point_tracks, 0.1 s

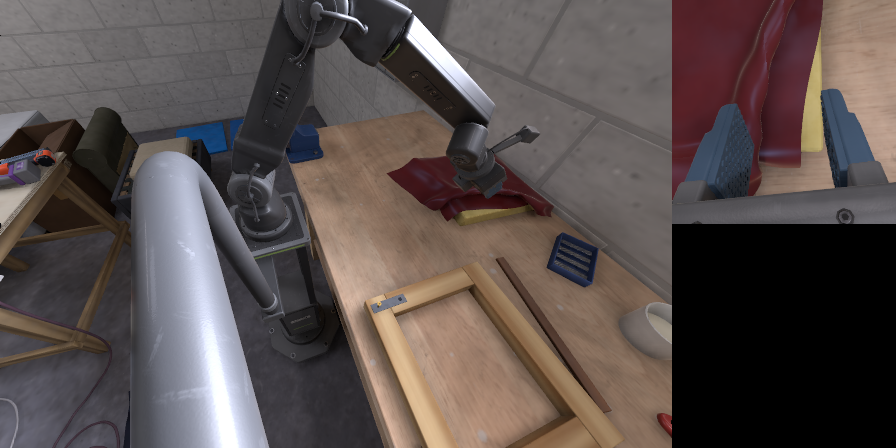R 356 -99 554, 65 25 72, 37 72 -58, 46. Camera 501, 0 -63 -78
0: (472.0, 160.0, 0.468)
1: (472.7, 173.9, 0.574)
2: (493.3, 191.0, 0.535)

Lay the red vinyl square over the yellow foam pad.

0: (471.6, 162.3, 0.471)
1: (472.3, 175.8, 0.577)
2: (492.8, 192.9, 0.538)
